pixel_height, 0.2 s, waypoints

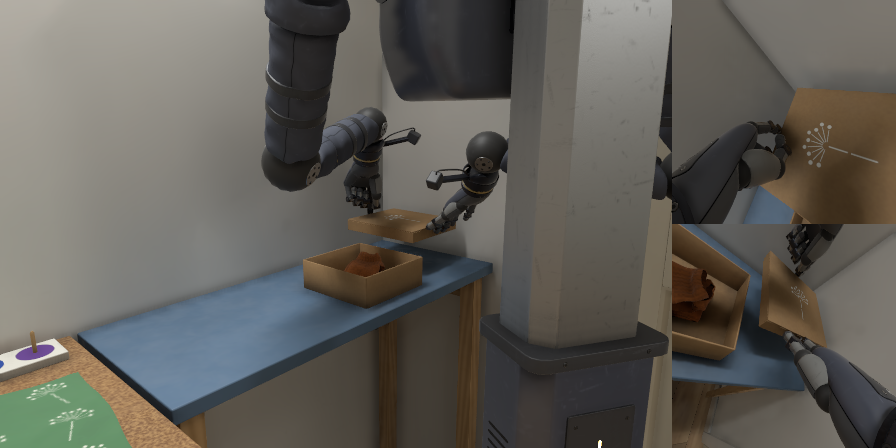R 255 281 1001, 19 98 3, -31 4 95, 27, tips 56 104 75, 25 140 101, 4 151 105, -17 145 97, -39 121 88. L 74 249 1157, 3 98 -20, 15 -20 -97, 0, tips 33 -78 95, 28 -112 120, 5 -40 64, -10 -37 59, -22 -37 55. Base. Camera 357, -1 22 97, 100 3 0

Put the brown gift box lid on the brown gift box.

R457243090500501500503t500500500i504506493m500504495l499502497 L363214120499502500500t500500500i502508503m500500501r500500500l500500500 B500500500
